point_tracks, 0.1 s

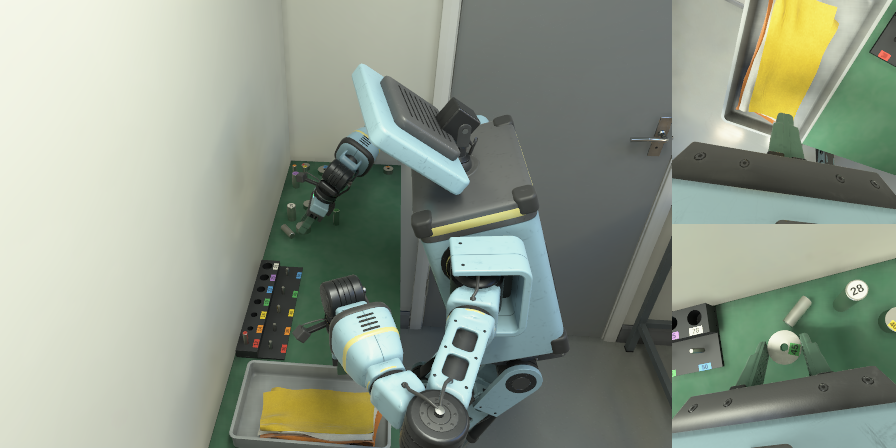R -96 1 1794, -49 67 56, 9 -60 80, 44. L 13 302 1251, 0 80 60, -8 -60 79, 0. Base. Camera 1148, 0 -80 -60
0: (322.1, 195.8, 1.727)
1: (301.5, 229.9, 1.768)
2: (304.4, 217.1, 1.820)
10: (341.3, 327.3, 1.178)
11: (340.7, 363.1, 1.259)
12: (341.5, 370.6, 1.243)
base: (0.000, 0.000, 0.000)

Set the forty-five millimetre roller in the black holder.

0: (320.8, 196.6, 1.697)
1: (300.1, 230.3, 1.743)
2: (302.6, 219.2, 1.786)
10: (341.3, 327.4, 1.178)
11: (340.7, 363.2, 1.259)
12: (341.5, 370.7, 1.243)
